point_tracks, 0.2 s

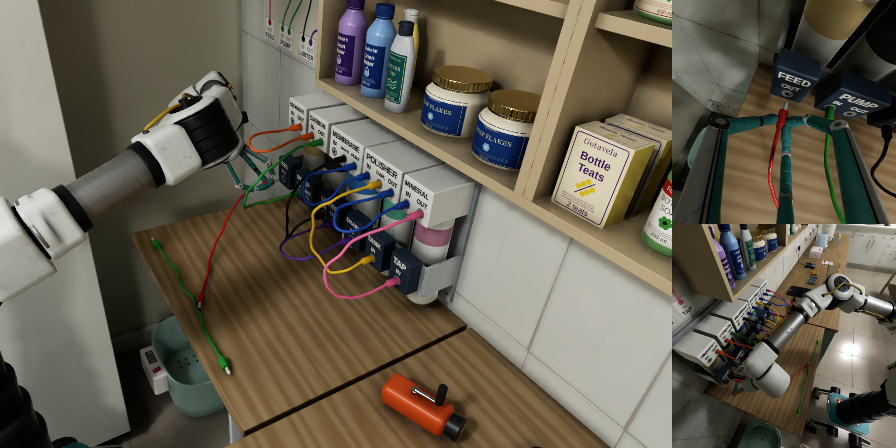R -180 -104 1372, 48 51 71, 38 61 -69, 7, tips 0 -17 198, 6 4 196, -2 5 194. Base. Camera 780, 8 -84 -54
0: (237.3, 155.2, 1.287)
1: (264.2, 180.0, 1.382)
2: (267.1, 185.8, 1.363)
3: (0.000, -0.017, 0.198)
4: (0.006, 0.004, 0.196)
5: (-0.002, 0.005, 0.194)
base: (0.000, 0.000, 0.000)

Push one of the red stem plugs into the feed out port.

0: (239.8, 154.5, 1.290)
1: (266.1, 178.2, 1.389)
2: (270.2, 185.9, 1.364)
3: (0.001, 0.008, 0.189)
4: (-0.014, -0.009, 0.186)
5: (0.008, -0.017, 0.186)
